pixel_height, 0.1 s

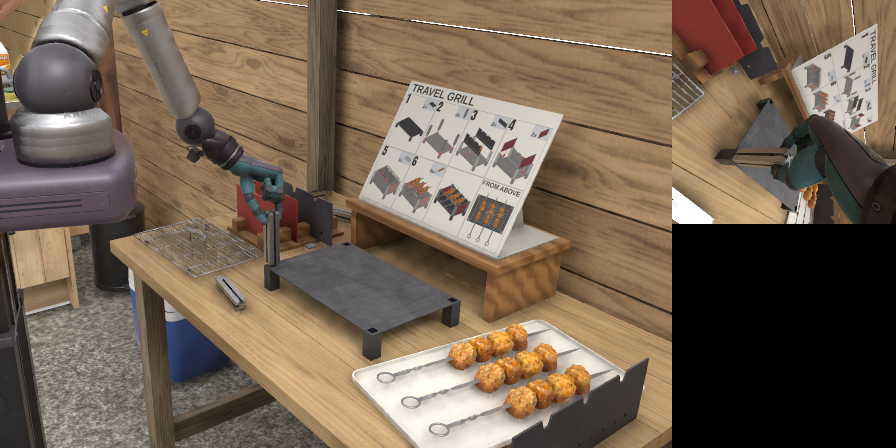R -123 522 1357, 30 88 -35, 79 -3 61, 10, tips 16 29 125, 16 62 126, 6 45 62, -10 43 56, -22 42 51. Base. Camera 686, 1 37 93, 100 -2 0

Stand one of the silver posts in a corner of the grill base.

R270217159500500500490t500514496i501487496m500500500r500500500l500500500
